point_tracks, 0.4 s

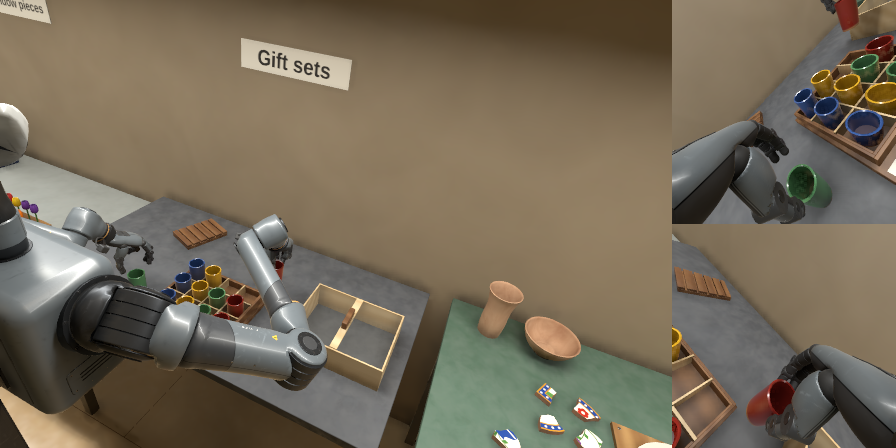R -183 126 1161, -11 84 53, 18 -50 85, 42, tips 17 16 124, 26 75 125, 6 74 124, -14 43 57. L -629 126 1190, -13 83 54, -62 36 -70, 61, tips 16 -8 124, 27 -85 124, 6 -85 125, -13 -40 66. Base. Camera 1737, 12 -84 -53
0: (276.4, 231.6, 1.098)
1: (271.9, 270.4, 1.135)
2: (278.3, 258.3, 1.187)
3: (0.017, 0.016, 0.124)
4: (0.026, 0.075, 0.125)
5: (0.006, 0.074, 0.124)
6: (-0.014, 0.043, 0.057)
10: (128.0, 232.0, 1.126)
11: (121.3, 269.0, 1.162)
12: (146.8, 257.8, 1.219)
13: (0.016, -0.008, 0.124)
14: (0.027, -0.085, 0.124)
15: (0.006, -0.085, 0.125)
16: (-0.013, -0.040, 0.066)
base: (0.000, 0.000, 0.000)

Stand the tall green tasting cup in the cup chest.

0: (248.1, 237.2, 1.104)
1: (247.0, 274.4, 1.146)
2: (249.1, 264.4, 1.187)
3: (0.018, 0.019, 0.124)
4: (0.026, 0.072, 0.125)
5: (0.006, 0.075, 0.124)
6: (-0.013, 0.041, 0.061)
10: (128.1, 231.9, 1.126)
11: (121.4, 268.9, 1.162)
12: (146.9, 257.8, 1.219)
